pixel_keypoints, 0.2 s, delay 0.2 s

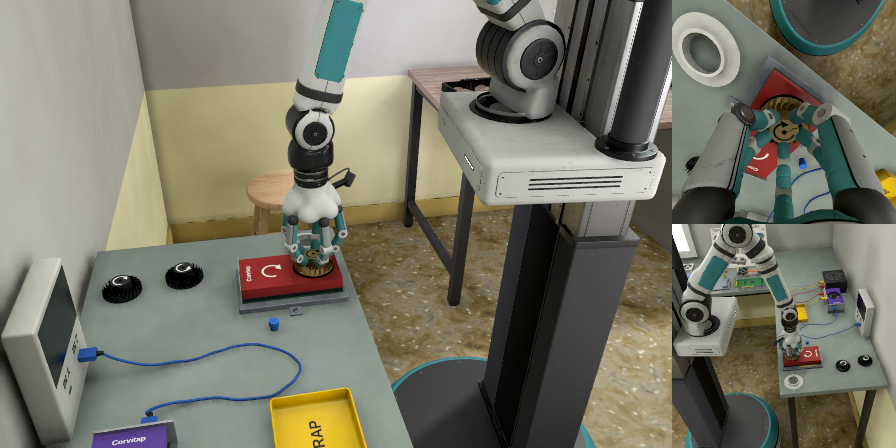R -43 53 1100, 0 86 51, -13 51 -85, 29, tips 0 -22 146, 22 -7 146, 13 18 146, -14 18 147, -22 -7 147. Base. Camera 686, 0 -86 -52

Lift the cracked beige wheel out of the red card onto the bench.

R478442457480523455477538465t500511495i486505493m490488493r511487492l516505492
